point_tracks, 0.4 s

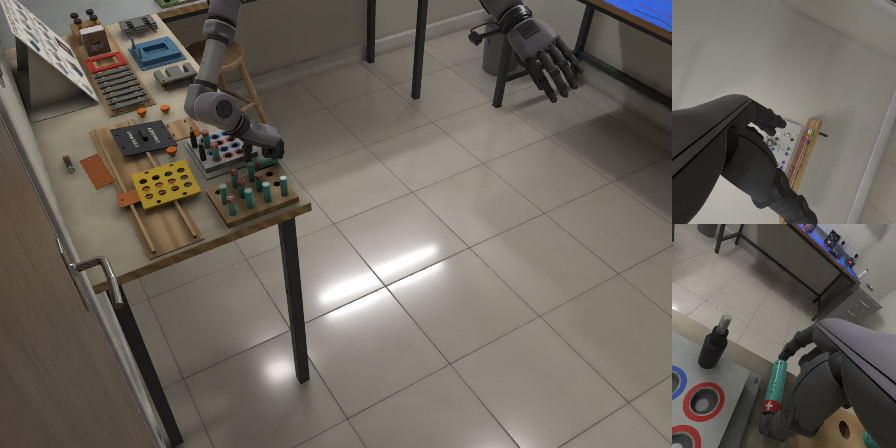R -180 -164 1579, 3 72 69, 92 -29 26, 46, tips 14 5 124, 24 88 125, 5 45 64, -12 42 57, -27 39 52. L 417 -264 1198, 54 79 28, 4 -35 93, 96, tips 15 12 123, 26 -105 124, 5 -106 125, -16 -106 122, -40 -102 103. Base. Camera 1778, -2 -73 -69
0: (259.9, 120.6, 1.496)
1: (253.0, 162.9, 1.570)
2: (277.4, 156.2, 1.587)
3: (0.014, 0.005, 0.124)
4: (0.024, 0.088, 0.125)
5: (0.005, 0.045, 0.064)
6: (-0.012, 0.042, 0.057)
7: (-0.027, 0.039, 0.052)
10: (519.9, 34.1, 1.165)
11: (539.8, 83.8, 1.252)
12: (556.8, 92.5, 1.144)
13: (0.015, 0.012, 0.123)
14: (0.026, -0.105, 0.124)
15: (0.005, -0.106, 0.125)
16: (-0.016, -0.106, 0.122)
17: (-0.040, -0.102, 0.103)
base: (0.000, 0.000, 0.000)

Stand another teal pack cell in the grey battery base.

0: (259.6, 117.6, 1.490)
1: (252.6, 160.2, 1.564)
2: (277.2, 153.6, 1.581)
3: (0.015, 0.005, 0.124)
4: (0.024, 0.089, 0.125)
5: (0.005, 0.044, 0.073)
6: (-0.012, 0.040, 0.065)
7: (-0.027, 0.038, 0.059)
